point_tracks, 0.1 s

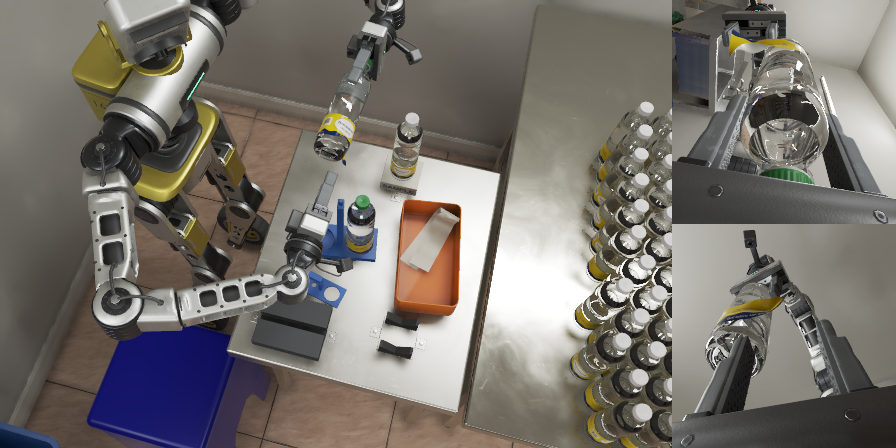R -16 -74 1220, 30 -87 39, -21 34 92, 50. L 34 -261 1245, -37 84 -40, 0 -43 -90, 57. Base. Camera 1393, 0 -43 -90
0: (306.2, 239.7, 1.173)
1: (330.5, 176.4, 1.188)
2: (323.1, 191.1, 1.252)
10: (374.2, 42.0, 1.292)
11: (353.0, 74.6, 1.210)
12: (352.0, 99.4, 1.280)
base: (0.000, 0.000, 0.000)

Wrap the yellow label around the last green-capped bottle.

0: (303.5, 236.4, 1.162)
1: (320.5, 166.7, 1.169)
2: (330.1, 194.5, 1.253)
10: (374.1, 41.9, 1.292)
11: (352.9, 75.5, 1.213)
12: (352.0, 97.6, 1.273)
